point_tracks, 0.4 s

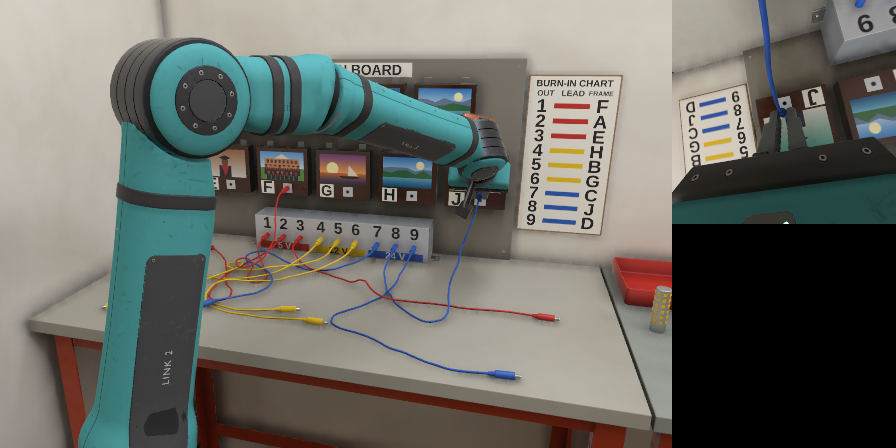R 298 -65 1185, 25 28 93, -96 -8 28, 10. Camera 1277, -1 -95 -30
0: (477.9, 170.8, 1.073)
1: (486.1, 192.4, 1.181)
2: (471.2, 191.4, 1.189)

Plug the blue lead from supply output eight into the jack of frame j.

0: (477.7, 171.5, 1.076)
1: (483.4, 192.8, 1.184)
2: (473.5, 192.2, 1.190)
